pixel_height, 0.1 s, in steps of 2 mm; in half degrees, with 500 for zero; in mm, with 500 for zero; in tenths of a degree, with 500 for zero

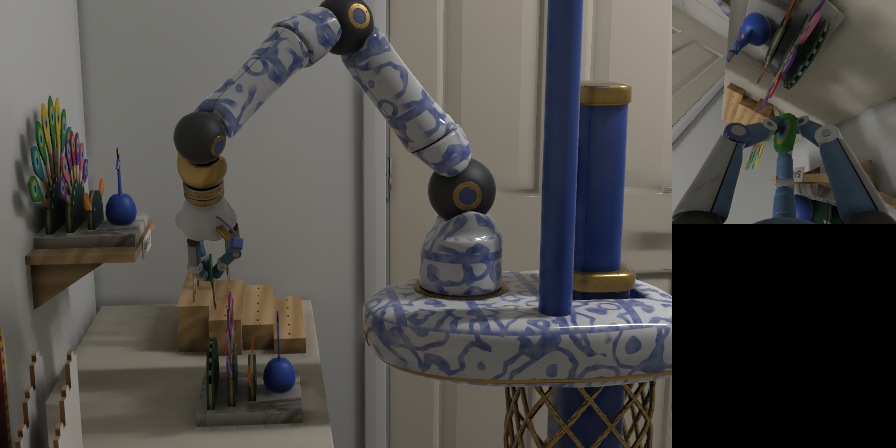R -203 386 1517, -3 89 45, -100 1 -8, 0, tips 0 -8 146, 5 4 145, -5 4 146. Base. Camera 1394, 0 20 98, 100 1 0

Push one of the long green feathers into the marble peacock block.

R209287497513500502546t500532476i466478463m536478461 B500500500
